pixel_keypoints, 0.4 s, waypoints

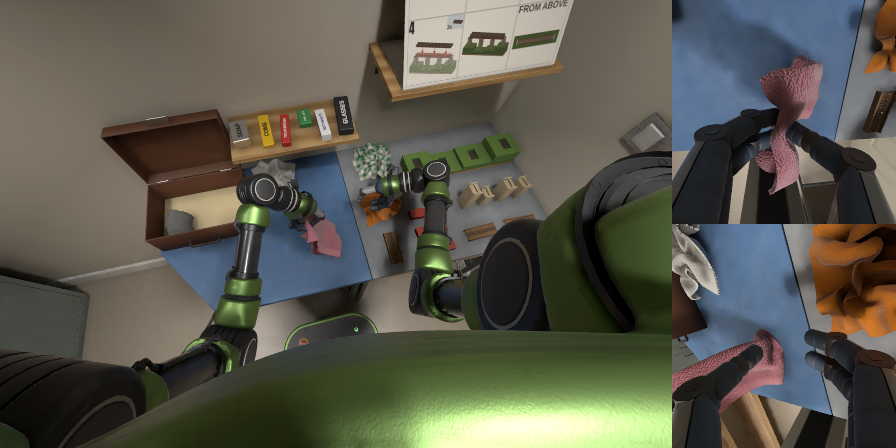R 105 -73 923, -53 34 77, 84 24 48, 39, tips 0 -29 146, 12 28 147, -12 27 147. L -81 0 824, 12 39 91, 98 -19 -5, 2, tips 0 9 142, 12 -10 145, -12 -10 145. Base. Camera 939, 0 -41 -91

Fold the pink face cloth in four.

R555442500522461497538471503t500501500i500500500m500500500 L451481524465506521461507521t500481489i500515493m500517492 B500500500
